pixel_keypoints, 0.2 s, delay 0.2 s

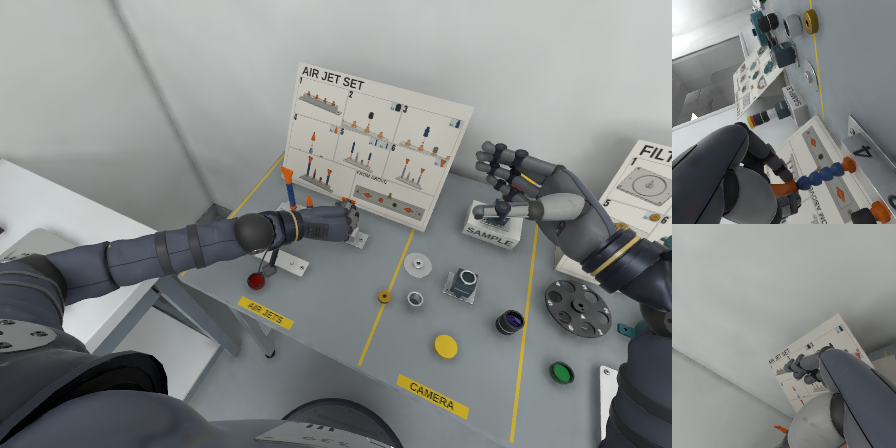R 186 -56 381, -94 -26 23, 35 -72 59, 96, tips 15 -12 123, 21 106 124, 4 106 125, -13 107 122, -28 104 102. L 25 -28 678, 41 -47 78, -90 -33 27, 4, tips 15 -32 124, 16 -58 126, 7 -44 68, -10 -41 61, -21 -40 55. Base. Head 16 54. Camera 1501, 0 -59 -81

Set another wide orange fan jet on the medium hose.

R758467500 L486521499504476500516483498t499503500i500497500m500500500r500500500l500500500 B500500500
